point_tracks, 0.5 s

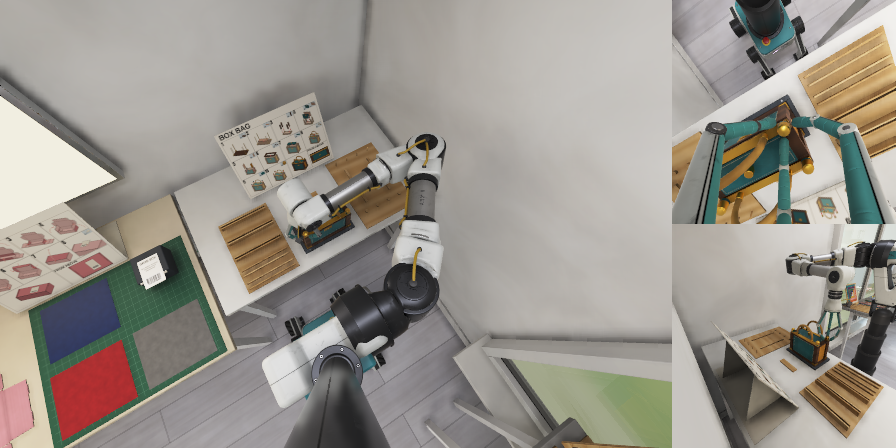R -110 34 1038, 0 37 93, -87 -46 18, 28, tips 0 -20 199, 18 10 199, -18 10 199. Base. Camera 1126, 0 -36 -93
0: (301.0, 219.9, 0.926)
1: (310.2, 235.5, 1.034)
2: (298.9, 229.3, 1.042)
3: (0.000, -0.020, 0.199)
4: (0.018, 0.010, 0.199)
5: (-0.018, 0.010, 0.199)
base: (0.000, 0.000, 0.000)

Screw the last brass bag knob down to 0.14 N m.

0: (295.4, 211.4, 0.835)
1: (308.9, 231.0, 0.940)
2: (291.1, 220.8, 0.953)
3: (0.000, -0.031, 0.200)
4: (0.028, 0.015, 0.199)
5: (-0.027, 0.016, 0.199)
